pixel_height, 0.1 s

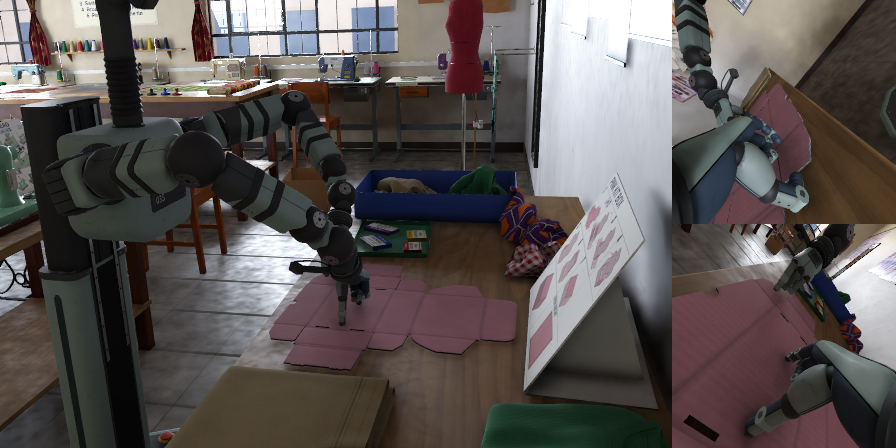R 9 566 1242, 2 100 2, 35 -2 94, 62, tips 14 -12 103, 13 88 104, 5 37 63, -8 34 56. L -38 568 1446, -4 98 -17, 18 17 97, 30, tips 13 -10 91, 13 -69 92, 5 -36 63, -9 -34 56. Base. Camera 577, -1 29 96, 100 4 0

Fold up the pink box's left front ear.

R349315000500500500498t499502501i500502500m500500500r500500500 L327277002500500500501t500500500i500500500m500500500r500500500
